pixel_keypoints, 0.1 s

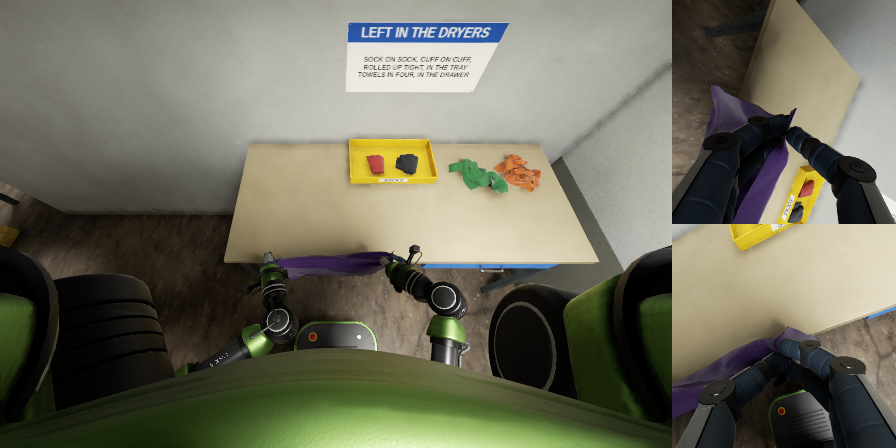R 172 112 754, -3 -17 98, 95 29 8, 0, tips 0 -5 146, 12 5 147, -12 5 147. L -195 123 761, -22 -20 96, -26 -93 -25, 0, tips 0 10 147, 12 -4 147, -12 -7 148. Base. Head 0 63. Camera 1814, 0 -45 -89

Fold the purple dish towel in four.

R563574542t500525486i500480490m500480489 L438578534t500472484i500520489m500523488 B500500500 E500500
